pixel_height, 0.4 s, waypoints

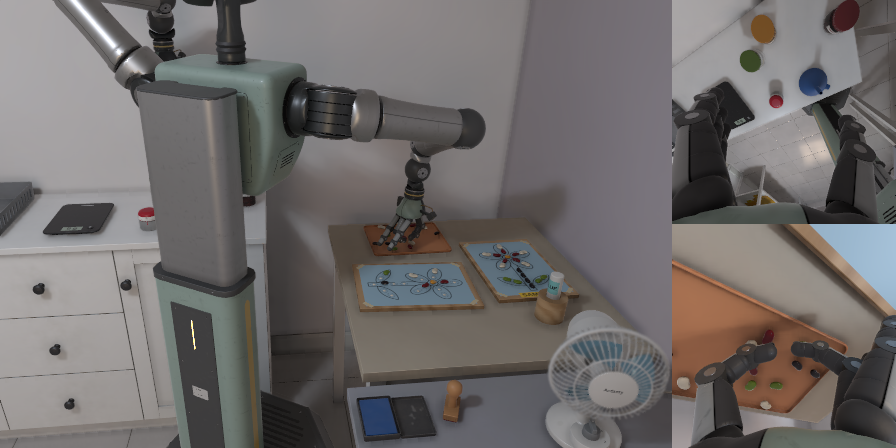R 233 803 1521, -7 99 -7, -76 -10 -64, 14, tips 0 -17 128, 23 102 130, 0 15 131, -23 98 133. L -509 412 1702, 0 100 0, 91 0 -42, 126, tips 0 76 145, 23 -74 147, 0 -74 147, -23 -74 147. Base. Camera 839, 1 44 90, 100 -1 0

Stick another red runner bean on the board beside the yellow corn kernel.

R403232031500513500501t500500500i500500500m500500500r500505496 L169098427500500500500
